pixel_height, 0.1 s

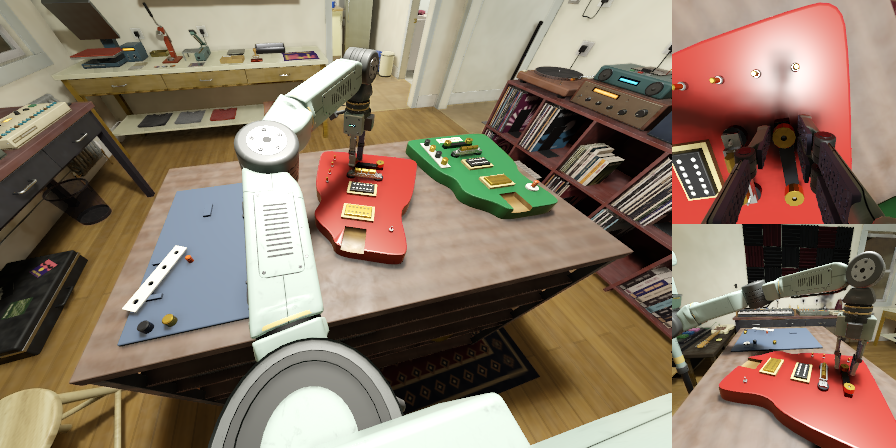R 58 391 639, 0 100 0, 34 0 94, 30. Base. Head -14 48. Camera 465, 0 74 67, 100 0 0

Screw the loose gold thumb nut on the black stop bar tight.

R353156074500500500470 E500500
